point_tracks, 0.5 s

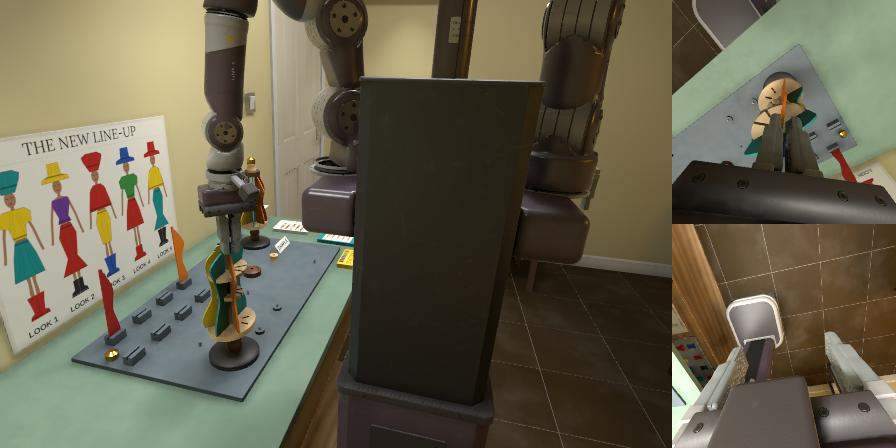R 526 -53 948, -2 94 35, 96 11 -24, 94. L -207 42 792, -3 93 36, -87 15 -47, 10. Base. Camera 621, 2 -94 -35
0: (570.9, 149.2, 0.906)
1: (532.9, 198.0, 0.962)
2: (586.3, 202.9, 0.935)
10: (225.0, 185.5, 0.749)
11: (221.4, 246.1, 0.785)
12: (236.7, 243.3, 0.799)
base: (0.000, 0.000, 0.000)

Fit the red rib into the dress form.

0: (571.3, 149.4, 0.907)
1: (533.3, 198.1, 0.962)
2: (586.6, 203.1, 0.935)
10: (205.6, 161.0, 0.724)
11: (203.2, 225.3, 0.757)
12: (217.8, 221.7, 0.777)
